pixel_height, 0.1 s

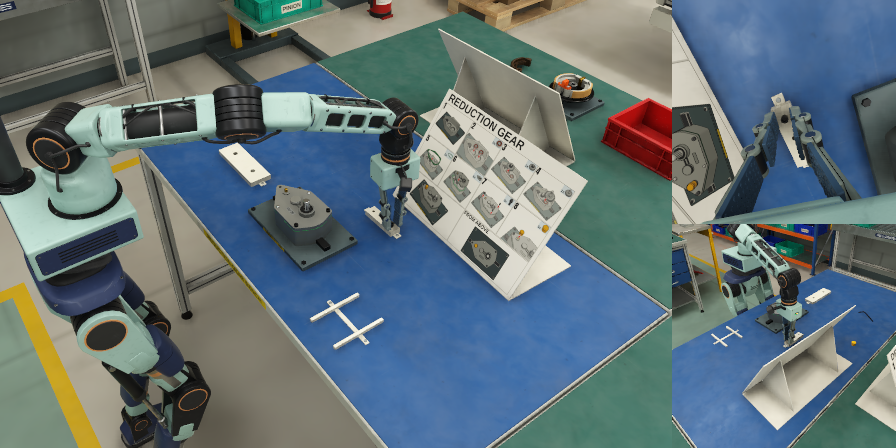R 124 1017 1139, 1 100 0, -89 1 -46, 19. Base. Camera 1057, -1 67 74, 100 1 0

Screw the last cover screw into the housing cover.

R391218040500500500482 B500500500
